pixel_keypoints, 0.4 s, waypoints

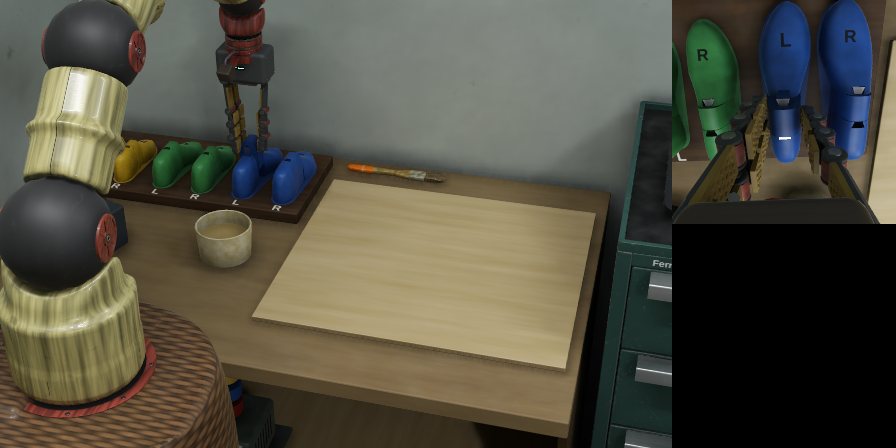R -154 -153 2015, 2 85 53, 96 14 -26, 30. Base. Camera 1822, -2 -85 -53

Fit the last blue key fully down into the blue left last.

R410290503409380501419382505 B500500500
